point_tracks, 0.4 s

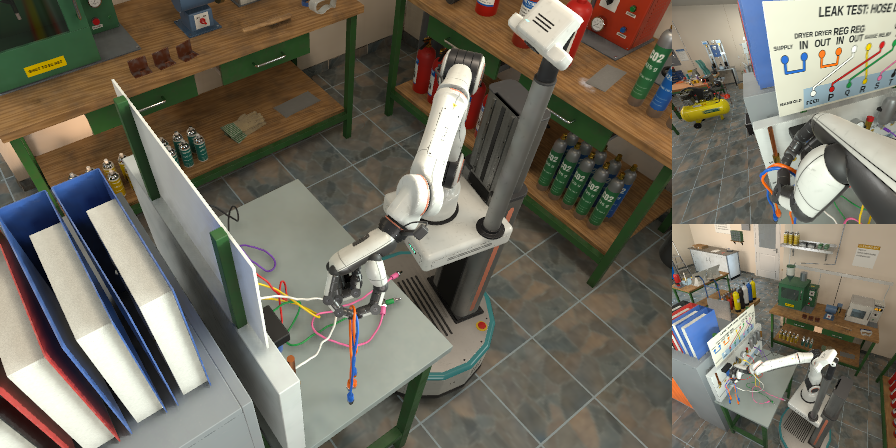R 37 199 1132, 0 98 18, -100 0 -2, 0, tips 24 54 154, 26 75 157, 9 64 89, -15 61 79, -31 59 72. Base. Camera 1409, 1 -64 -77
0: (353.3, 262.1, 1.111)
1: (357.5, 317.7, 1.132)
2: (348.0, 317.8, 1.132)
3: (0.024, 0.054, 0.154)
4: (0.026, 0.075, 0.157)
5: (0.009, 0.064, 0.089)
6: (-0.015, 0.061, 0.079)
7: (-0.031, 0.059, 0.072)
base: (0.000, 0.000, 0.000)

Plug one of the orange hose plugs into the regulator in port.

0: (353.4, 262.0, 1.111)
1: (357.7, 317.7, 1.132)
2: (348.0, 317.7, 1.132)
3: (0.026, 0.068, 0.147)
4: (0.029, 0.061, 0.148)
5: (0.009, 0.063, 0.089)
7: (-0.030, 0.059, 0.072)
